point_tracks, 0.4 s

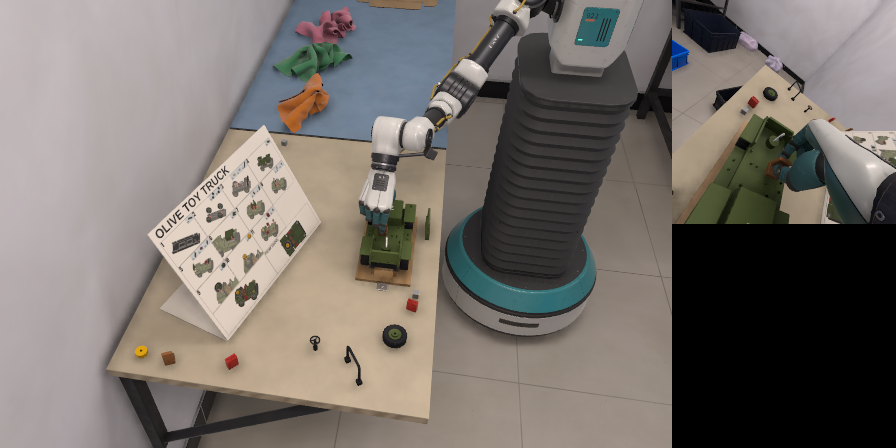R 110 6 1425, -1 75 67, -24 64 -73, 0, tips 16 38 124, 17 55 125, 6 45 62, -10 43 56, -22 41 51. Base. Camera 1877, -1 -72 -70
0: (384.2, 185.8, 1.345)
1: (381.9, 222.7, 1.432)
2: (380.3, 228.1, 1.418)
3: (0.016, 0.038, 0.124)
4: (0.017, 0.055, 0.125)
5: (0.006, 0.045, 0.062)
6: (-0.010, 0.043, 0.056)
7: (-0.022, 0.041, 0.051)
base: (0.000, 0.000, 0.000)

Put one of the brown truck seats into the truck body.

0: (383.2, 187.8, 1.347)
1: (381.7, 224.0, 1.435)
2: (380.2, 229.5, 1.421)
3: (0.018, 0.050, 0.120)
4: (0.018, 0.044, 0.121)
6: (-0.010, 0.042, 0.056)
7: (-0.021, 0.041, 0.051)
